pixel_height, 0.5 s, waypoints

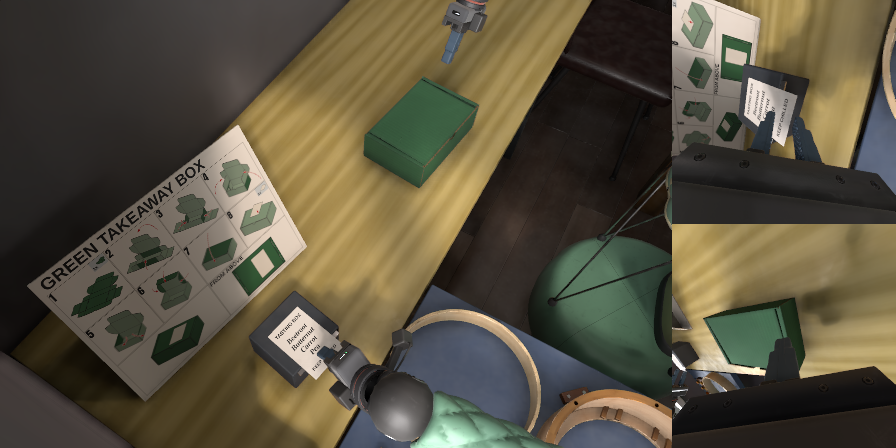R 256 839 987, -26 91 -33, 56 42 71, 0. L -10 889 292, -47 71 53, 53 71 -47, 26. Camera 976, 0 84 54, 100 0 0

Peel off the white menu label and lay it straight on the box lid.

R447056138500500500501 L325352103500500500500
